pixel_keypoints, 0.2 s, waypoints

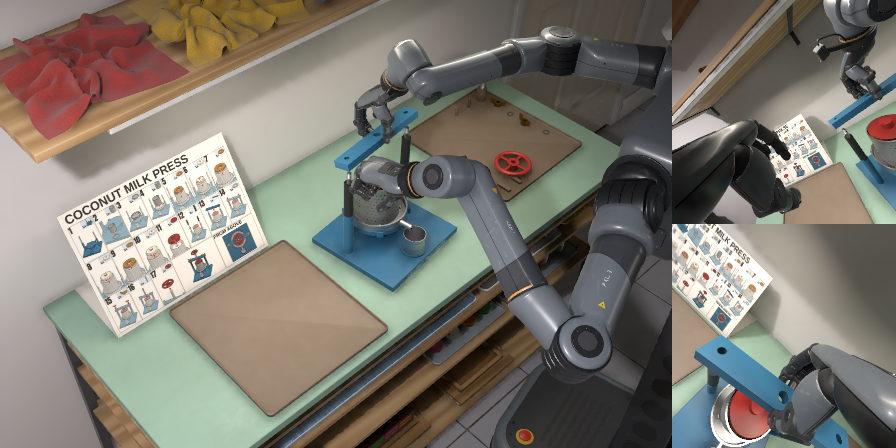R 91 -199 1840, 17 79 59, -75 -29 60, 34, tips 17 21 123, 26 71 125, 6 71 125, -13 42 56. L 65 -53 1582, -27 53 81, 76 63 -16, 24, tips 17 -18 124, 26 -74 125, 6 -44 75, -13 -40 66. Base. Camera 2236, 0 -71 -70

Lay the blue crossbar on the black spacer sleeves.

R531301504545375506531368501t503526493i499487497m500486496r500500500 L554401500543468500524444500t500501500i499500500m500500500r500500500 B500500500
